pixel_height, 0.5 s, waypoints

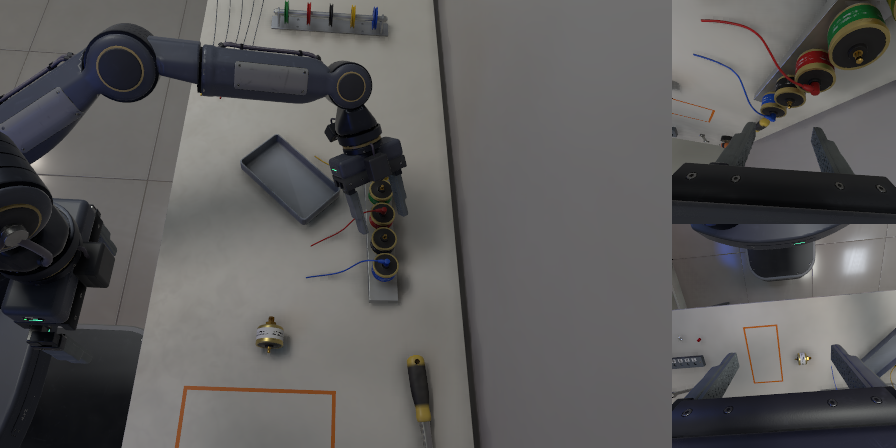R -224 557 192, 0 100 0, 2 0 100, 110. L 128 771 419, 32 72 -62, 88 1 48, 66. Camera 883, 6 88 46, 100 -7 0

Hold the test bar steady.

R090298326 L386220104500500499500
